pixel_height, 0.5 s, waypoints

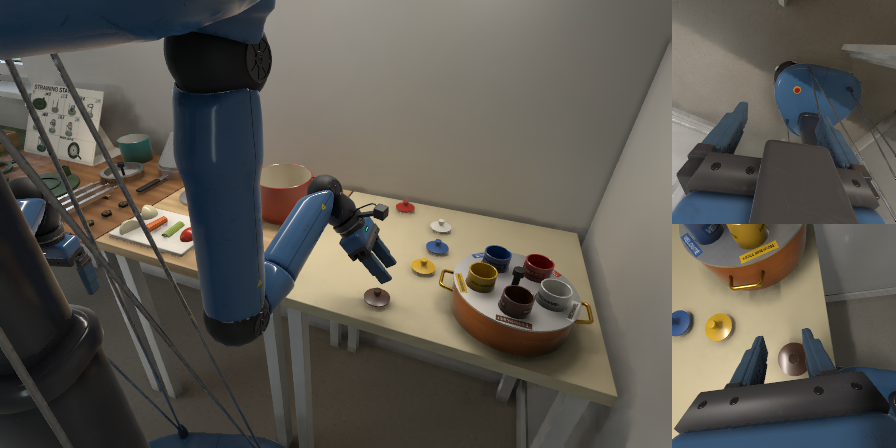R 116 535 664, 62 76 -19, -30 1 -95, 48. L -587 564 636, 0 100 0, 100 0 -5, 94. Base. Camera 627, 0 53 85, 100 -1 0

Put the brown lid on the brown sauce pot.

R377276068500501500500 L069285063 B500500500
